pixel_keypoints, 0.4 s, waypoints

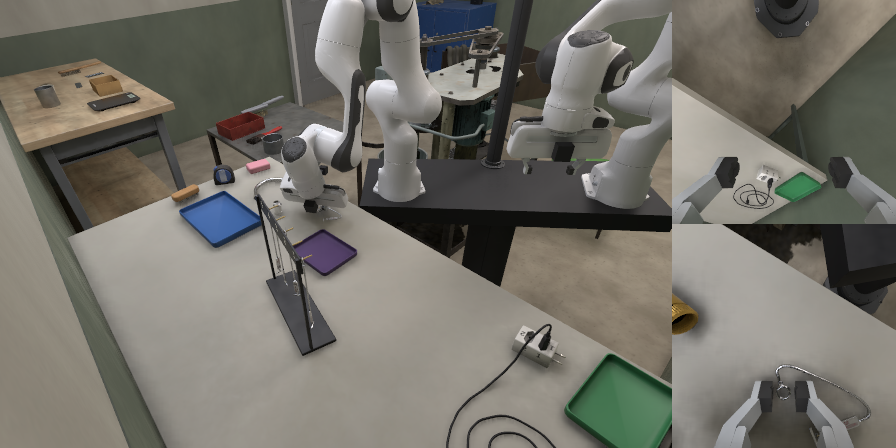R -52 -57 1236, 20 48 85, 94 14 -30, 19. L 496 -128 902, 6 80 59, 99 4 -16, 80. Camera 696, -6 -80 -59

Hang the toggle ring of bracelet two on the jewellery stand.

R473441501478472500487473502 L725342500
